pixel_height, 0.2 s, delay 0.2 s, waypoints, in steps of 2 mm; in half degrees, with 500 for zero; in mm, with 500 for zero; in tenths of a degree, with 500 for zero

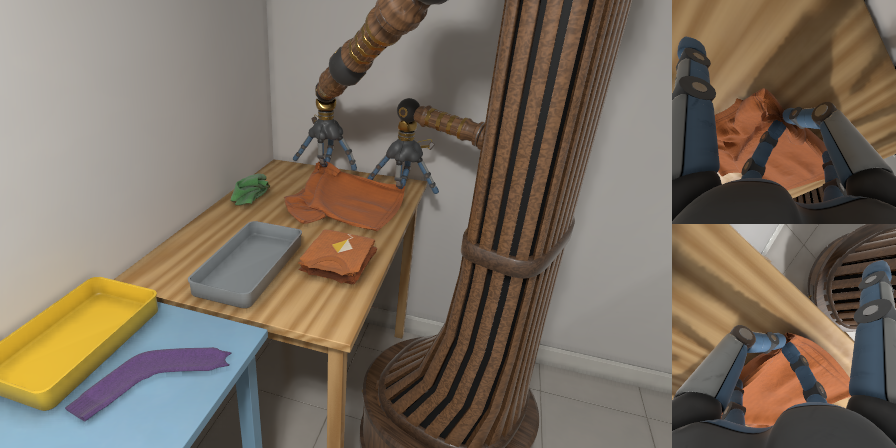R 258 721 1677, -1 100 0, -41 -1 -91, 0, tips 0 -10 174, 129 0 171, 0 8 173, -125 0 173. L -28 688 1806, 0 100 0, 33 0 94, 1, tips 0 11 176, 129 0 171, -1 -9 174, -116 0 177. Base. Camera 1580, 1 47 88, 100 -2 0

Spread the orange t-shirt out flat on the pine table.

R401184429500500500500t500516490i501500500m500477482r500500500 L325162446500500500499t500494497i500500500m501507496r500500500 B500500500
